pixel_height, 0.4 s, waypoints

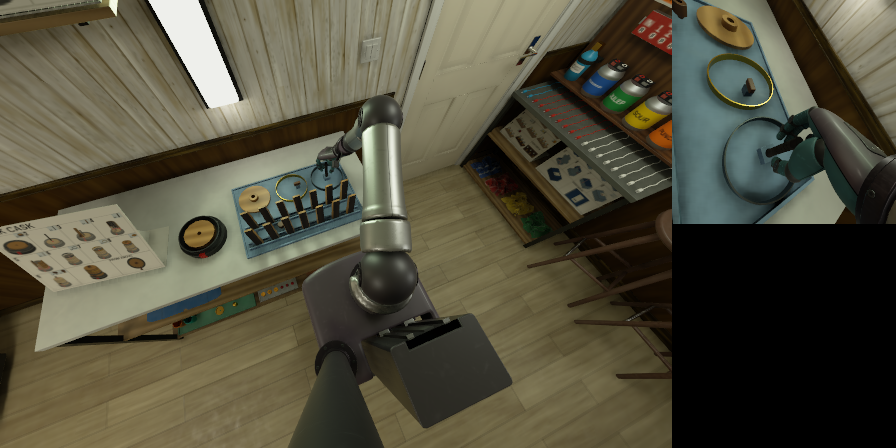R -45 844 690, 0 100 0, -91 0 41, 28, tips 15 25 124, 24 68 126, 6 68 125, -10 40 66, -21 39 59. Base. Camera 919, 0 90 43, 100 0 0

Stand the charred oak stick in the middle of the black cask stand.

R326168076500500500490t500504500i500494500m500495500r500500500l500500500 B500500500
